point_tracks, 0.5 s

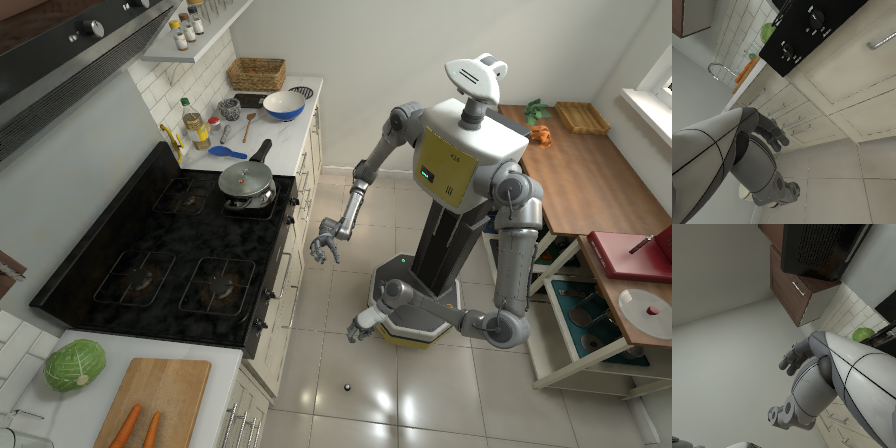R -21 133 1161, 41 70 -59, -75 -12 -65, 58, tips 13 14 134, 25 88 135, 7 88 135, -11 43 71. L 94 414 1152, -9 82 56, 89 -18 41, 57, tips 13 -15 134, 25 -88 135, 7 -87 135, -11 -43 71. Base. Camera 1935, -1 -64 -77
0: (317.5, 235.3, 1.232)
1: (337.0, 258.7, 1.187)
2: (321.4, 257.8, 1.136)
3: (0.013, 0.014, 0.134)
4: (0.025, 0.088, 0.135)
5: (0.007, 0.088, 0.135)
6: (-0.011, 0.043, 0.071)
10: (364.8, 312.4, 1.085)
11: (368.8, 330.2, 1.168)
12: (351.2, 336.9, 1.136)
13: (0.013, -0.015, 0.134)
14: (0.025, -0.088, 0.135)
15: (0.007, -0.087, 0.135)
16: (-0.011, -0.043, 0.071)
base: (0.000, 0.000, 0.000)

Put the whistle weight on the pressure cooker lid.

0: (317.5, 235.5, 1.232)
1: (337.0, 258.9, 1.186)
2: (321.4, 258.1, 1.136)
4: (0.025, 0.088, 0.136)
5: (0.007, 0.087, 0.135)
6: (-0.011, 0.044, 0.071)
10: (349.6, 329.4, 1.083)
11: (356.4, 335.9, 1.188)
12: (340.9, 348.3, 1.158)
16: (-0.010, -0.043, 0.071)
